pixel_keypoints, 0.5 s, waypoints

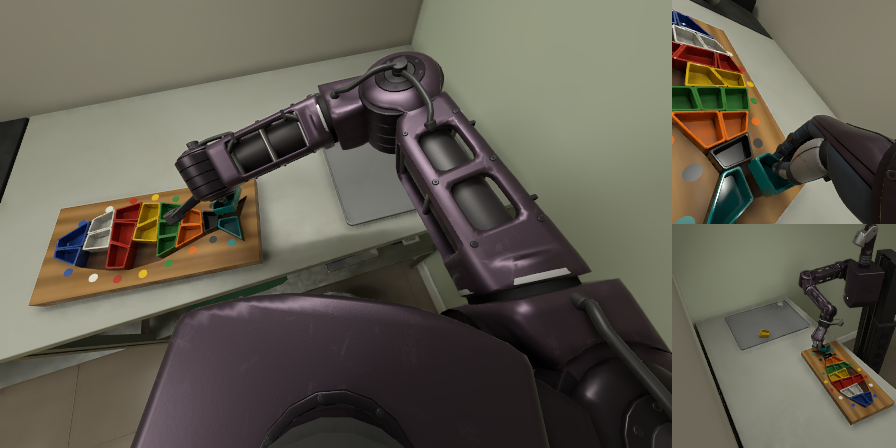R -251 -58 494, -3 41 91, -64 -71 30, 0, tips 12 34 104, 19 44 105, 4 45 105, -9 36 47, -18 35 43. Base. Camera 500, 0 -41 -91

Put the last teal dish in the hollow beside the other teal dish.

R358409507389465506385456506t502514495i499492497m500494497r500500500l501499501 B500500500
